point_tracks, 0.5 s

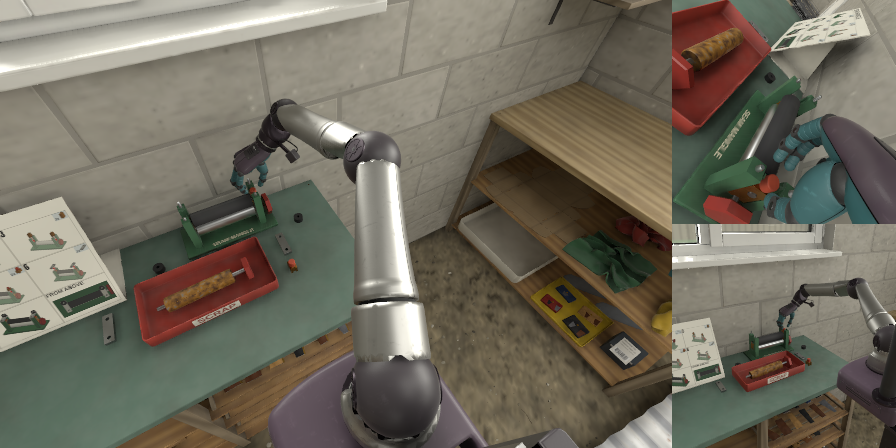R -242 -111 930, -13 53 84, -87 35 -36, 32, tips 15 23 124, 24 72 125, 6 70 126, -10 41 60, -22 40 55. Base. Camera 803, 0 -63 -78
0: (247.2, 155.1, 0.829)
1: (260.0, 181.9, 0.939)
2: (242.6, 187.5, 0.920)
3: (0.015, 0.023, 0.124)
4: (0.024, 0.072, 0.125)
5: (0.006, 0.070, 0.126)
6: (-0.010, 0.041, 0.060)
7: (-0.022, 0.040, 0.055)
base: (0.000, 0.000, 0.000)

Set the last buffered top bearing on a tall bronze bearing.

0: (262.4, 177.3, 0.786)
1: (274.2, 203.1, 0.895)
2: (256.2, 208.9, 0.877)
4: (0.024, 0.070, 0.125)
5: (0.006, 0.070, 0.125)
6: (-0.010, 0.041, 0.065)
7: (-0.021, 0.039, 0.059)
